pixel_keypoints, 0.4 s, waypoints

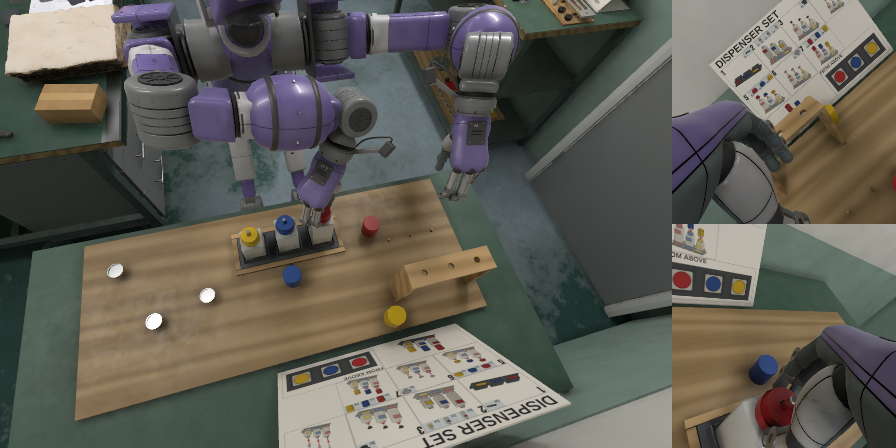R -31 -25 684, -7 42 90, -57 73 -38, 33, tips 15 22 124, 24 71 126, 7 70 126, -10 43 56. L 216 -90 642, -7 43 90, -7 -90 42, 50, tips 15 -14 124, 24 -79 125, 6 -79 125, -10 -40 66. Base. Camera 766, 7 -42 -90

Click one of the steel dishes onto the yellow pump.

R486434501490471496479489505t502514497i499492498m500493498r500501500 L633373499602408501610456497t501500500r500500500 B500500500
